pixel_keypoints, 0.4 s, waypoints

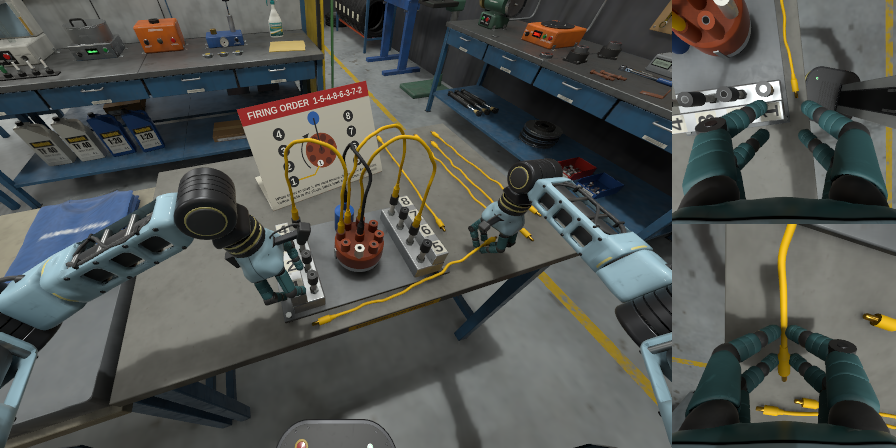R 393 52 684, -2 67 74, -53 -64 56, 3, tips 19 -10 129, 19 9 129, -19 12 130, -19 -13 130. L -85 104 480, 33 58 74, 16 74 -65, 34, tips 19 25 131, 19 -25 131, -19 -25 131, -19 25 131. Base. Head 0 49. Camera 591, 0 -66 -75

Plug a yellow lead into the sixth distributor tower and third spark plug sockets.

R666465535646515536641510527t500521489i500470480m500466478r500535478 L490541492506613497496571503t500500500i500500500m500500500r500500500 B500500500
